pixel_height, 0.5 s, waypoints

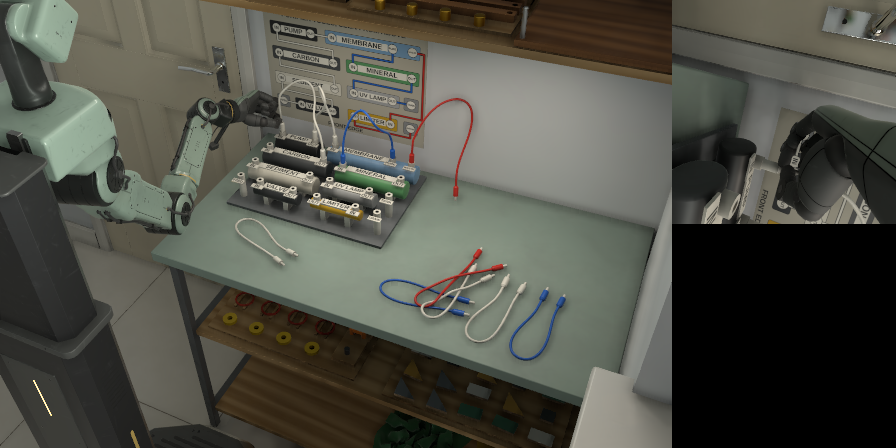R -202 1136 1798, 90 44 5, -4 -3 100, 0, tips 18 49 128, 28 61 129, 9 53 81, -13 50 71. Base. Camera 1249, -3 65 76, 100 4 0

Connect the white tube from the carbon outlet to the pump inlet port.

R283121109498500500500t505505497i498497499m499500503r500499503 B500500500
